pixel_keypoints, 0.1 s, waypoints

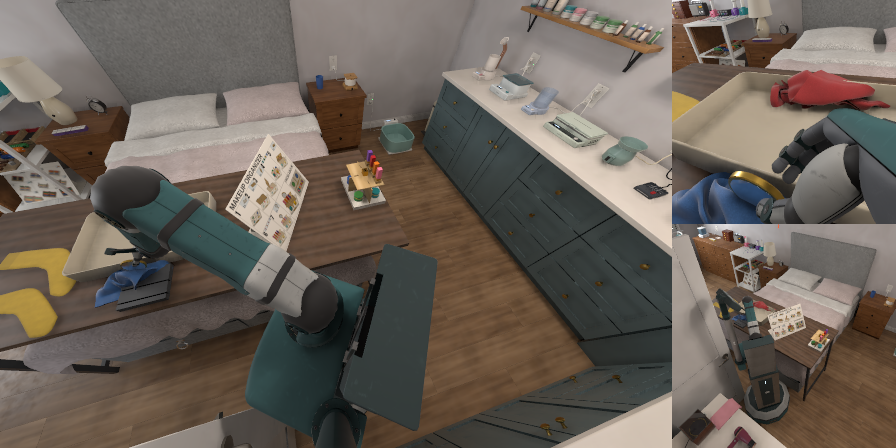R -690 119 775, -62 68 39, -36 -68 63, 28, tips 15 25 124, 21 68 125, 4 68 125. Base. Head -70 55. Camera 1648, 0 -57 -82

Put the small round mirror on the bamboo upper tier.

R309517501299557506301545498t500500500i500500500m500500500 B500500500 E505502
